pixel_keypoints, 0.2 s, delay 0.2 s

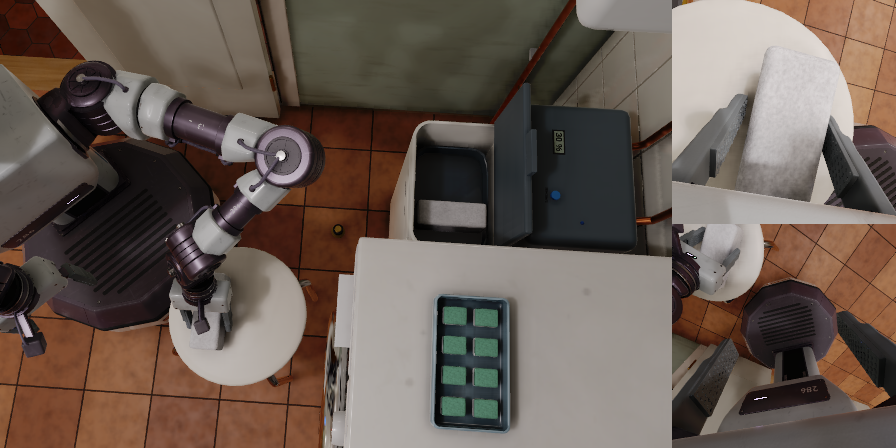R -446 126 904, 0 23 97, -75 64 -15, 104. L -267 212 1184, -3 65 76, -100 -7 2, 71. Camera 1709, 0 -23 -97

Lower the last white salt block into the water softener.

R184603500 L365602500365648499383649500
